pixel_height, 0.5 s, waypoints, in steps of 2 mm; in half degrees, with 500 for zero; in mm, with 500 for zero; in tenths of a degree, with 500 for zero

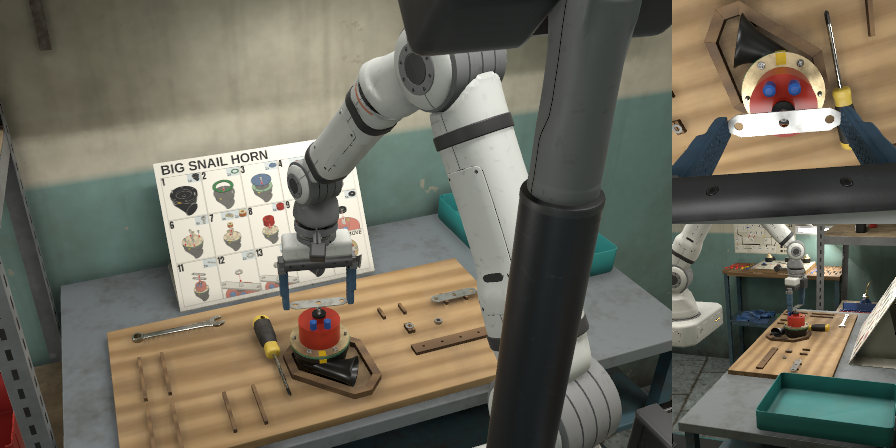R -39 694 963, 0 100 -1, -99 0 -14, 98. Base. Camera 1704, -1 50 87, 100 1 0

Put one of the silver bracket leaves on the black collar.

R318305496498501500496
